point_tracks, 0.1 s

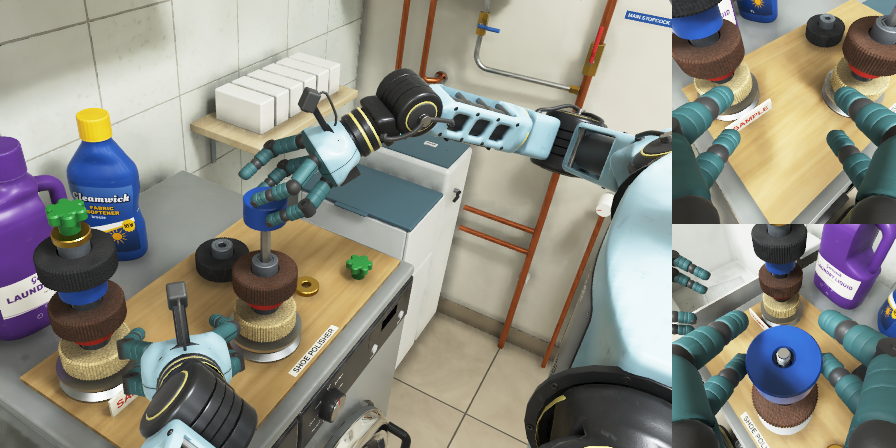R -95 -39 766, -85 53 2, -33 -56 76, 48, tips 19 -32 131, 19 32 131, -19 33 131, -19 -33 131. L -175 135 669, -32 -8 95, 94 -13 30, 70, tips 19 43 131, 19 -43 131, -19 -43 131, -19 43 131. Base. Camera 678, 7 -82 -57
0: (340.8, 143.4, 0.763)
1: (267.6, 207.1, 0.740)
2: (255.3, 179.6, 0.792)
3: (0.019, -0.032, 0.131)
4: (0.019, 0.032, 0.131)
5: (-0.019, 0.033, 0.131)
6: (-0.019, -0.033, 0.131)
10: (188.1, 378.1, 0.555)
11: (219.3, 336.2, 0.682)
12: (137.5, 351.5, 0.655)
13: (0.019, 0.043, 0.131)
14: (0.019, -0.043, 0.131)
15: (-0.019, -0.043, 0.131)
16: (-0.019, 0.043, 0.131)
base: (0.000, 0.000, 0.000)

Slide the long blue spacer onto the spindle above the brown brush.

0: (338.6, 172.0, 0.788)
1: (267.7, 234.5, 0.764)
2: (255.8, 206.1, 0.817)
3: (0.019, -0.032, 0.130)
4: (0.019, 0.032, 0.130)
5: (-0.019, 0.014, 0.127)
6: (-0.019, -0.013, 0.127)
10: (188.0, 378.0, 0.555)
11: (219.2, 336.2, 0.683)
12: (137.6, 351.4, 0.655)
14: (0.019, -0.043, 0.132)
